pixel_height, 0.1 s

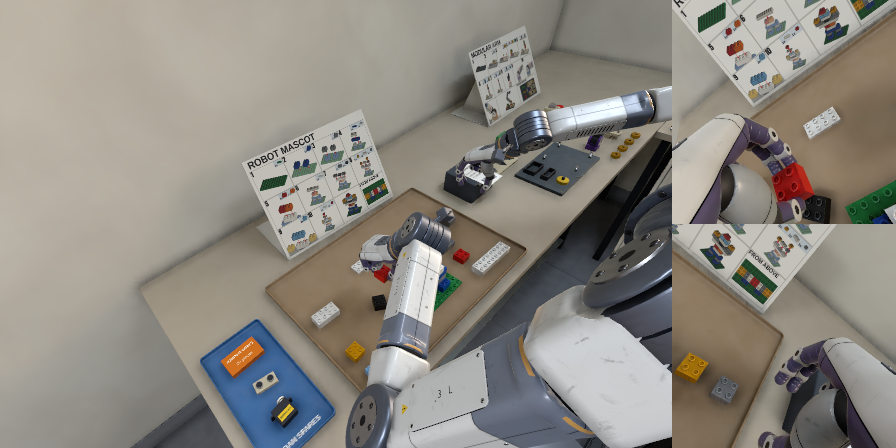R 331 640 818, 0 100 0, -67 0 75, 48, tips 15 15 124, 24 78 126, 7 78 125, -10 40 66, -22 39 60. L 58 667 550, 0 100 0, 70 1 -72, 26, tips 15 -26 124, 24 -67 125, 6 -67 125, -10 -42 56, -22 -41 51. Base. Camera 784, -5 68 73, 100 8 0

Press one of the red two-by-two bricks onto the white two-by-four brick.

R472184143500500500499t500500500i500500499m500500500r500500500l501500500 L408265124500501500485t503471489i498516495m500513495r500499500l500500500 B500500500
